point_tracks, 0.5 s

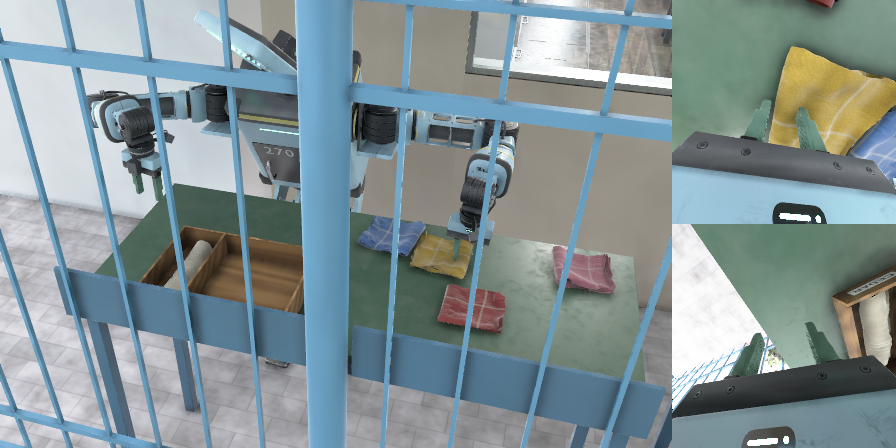R -503 -86 1912, 0 82 57, 86 29 -42, 58. L 340 90 1874, -5 80 59, -94 -23 23, 37. Base. Camera 1170, 0 -82 -58
0: (141.4, 151.9, 1.843)
1: (137.6, 187.2, 1.928)
2: (159.4, 194.9, 1.895)
10: (470.9, 220.3, 1.803)
11: (453.0, 254.3, 1.881)
12: (474.1, 259.5, 1.868)
base: (0.000, 0.000, 0.000)

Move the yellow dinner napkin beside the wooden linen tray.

0: (141.3, 152.0, 1.843)
1: (137.5, 187.2, 1.928)
2: (159.3, 194.9, 1.896)
10: (470.3, 221.7, 1.806)
11: (452.6, 255.7, 1.883)
12: (472.5, 260.7, 1.871)
